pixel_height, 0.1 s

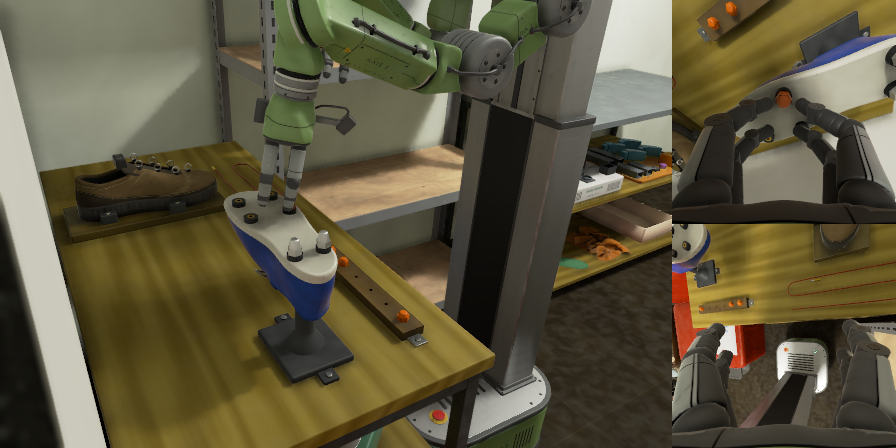R -29 270 1167, -18 87 -45, -44 34 83, 126, tips 18 -74 147, 18 74 147, -18 74 147, -18 -74 147. L -80 337 732, -18 98 -1, 4 -1 -100, 23, tips 18 20 146, 18 -20 147, -18 -19 146, -18 19 147. Base. Camera 538, 1 47 88, 100 -2 0

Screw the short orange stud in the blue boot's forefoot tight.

R319079268 L277194200501442500499t500500500i500500501m500500500r500500500 B500500500
